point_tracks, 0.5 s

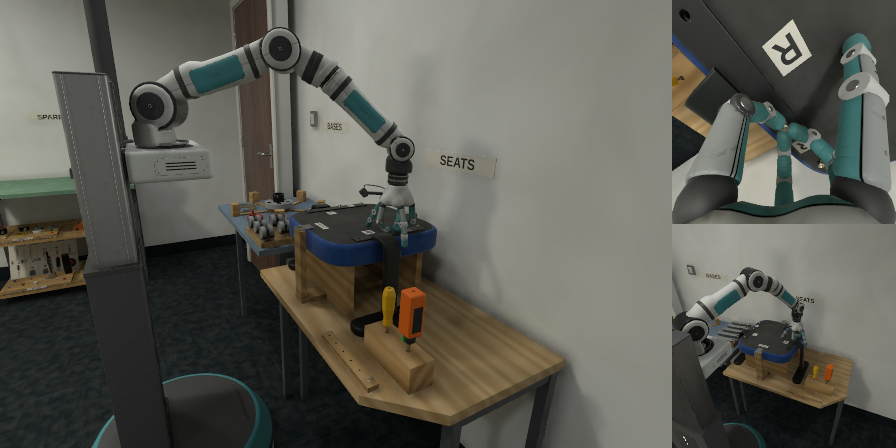R 176 24 1118, -2 95 32, 88 -13 45, 6, tips 0 -11 132, 94 -31 143, 7 9 132, -6 9 132, -89 -29 145. Base. Camera 608, 1 -96 -30
0: (395.8, 192.6, 1.080)
1: (389.3, 231.5, 1.112)
2: (396.2, 230.3, 1.124)
3: (0.000, -0.011, 0.132)
4: (0.094, -0.031, 0.143)
5: (0.007, 0.009, 0.132)
6: (-0.006, 0.009, 0.132)
7: (-0.089, -0.029, 0.145)
base: (0.000, 0.000, 0.000)

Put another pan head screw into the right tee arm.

0: (395.8, 192.6, 1.080)
1: (389.0, 231.6, 1.112)
2: (396.6, 230.3, 1.124)
3: (0.000, -0.012, 0.133)
5: (0.008, 0.009, 0.132)
6: (-0.006, 0.010, 0.132)
